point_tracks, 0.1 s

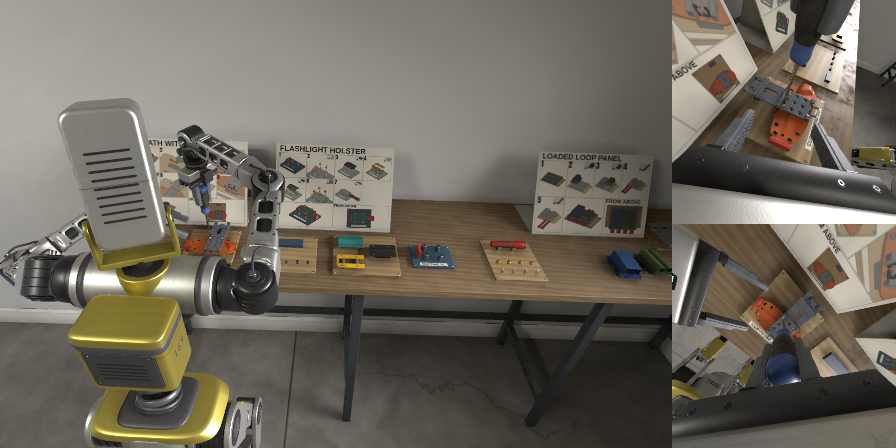R -416 -78 1292, -4 79 61, 51 -51 69, 29. L -493 9 1336, 77 36 53, 25 59 -77, 80. Base. Camera 916, 4 -80 -60
0: (195.9, 164.4, 1.219)
1: (196.5, 201.8, 1.275)
2: (207.9, 194.4, 1.309)
10: (145.3, 211.9, 1.273)
11: (182.3, 235.1, 1.298)
12: (183.4, 216.8, 1.375)
base: (0.000, 0.000, 0.000)

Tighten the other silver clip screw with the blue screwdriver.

0: (195.9, 164.7, 1.222)
1: (195.7, 200.1, 1.285)
2: (208.5, 196.8, 1.303)
10: (145.4, 211.9, 1.274)
11: (182.4, 235.0, 1.299)
12: (183.4, 216.7, 1.375)
